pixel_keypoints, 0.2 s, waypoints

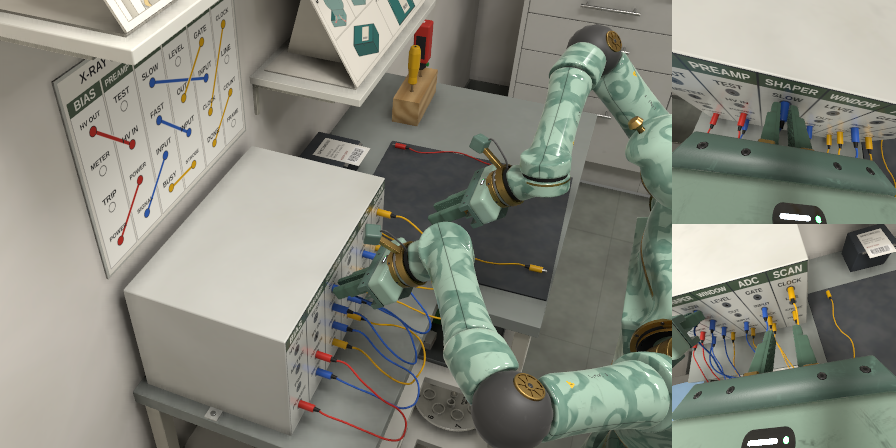R 181 -19 1290, -71 30 64, 38 -60 71, 26. L 13 105 1212, -72 30 63, 38 -59 71, 12. Base. Camera 1891, 0 -76 -65

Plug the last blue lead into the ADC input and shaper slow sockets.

R659448500598494500605471500 L563565499513581504503607496 B500500500
